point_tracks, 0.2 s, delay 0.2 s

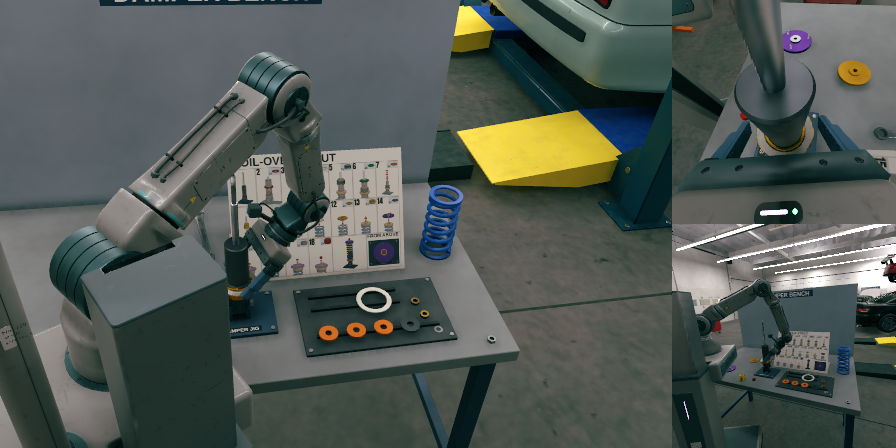R -208 114 1350, -68 72 16, -45 -57 68, 96. Base. Camera 1053, 6 -79 -62
0: (274.6, 236.0, 1.331)
1: (247.0, 294.1, 1.310)
2: (228.2, 259.6, 1.390)
base: (0.000, 0.000, 0.000)

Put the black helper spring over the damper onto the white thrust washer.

0: (285.6, 210.7, 1.323)
1: (261.5, 270.0, 1.300)
2: (238.1, 237.9, 1.376)
